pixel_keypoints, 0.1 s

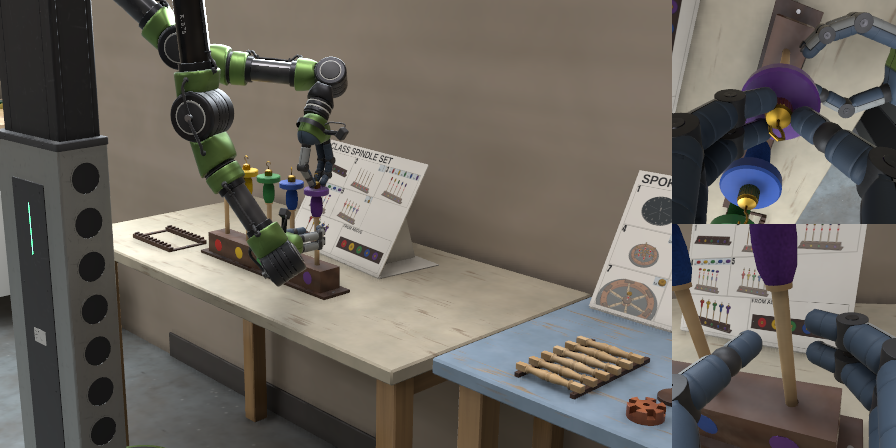R -60 20 2184, 49 -23 84, 87 13 -47, 28, tips 0 -23 146, 12 22 146, -12 22 147. L -46 -99 2180, 2 96 29, -58 25 -78, 10, tips 0 13 144, 12 -13 146, -12 -14 146. Base. Camera 740, 0 -96 -26

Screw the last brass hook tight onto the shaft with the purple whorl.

R443531499465511499480514500t500500500i500500500m500500500 L477356500474436499484430501t500504500i500497500m500497500 B500500500
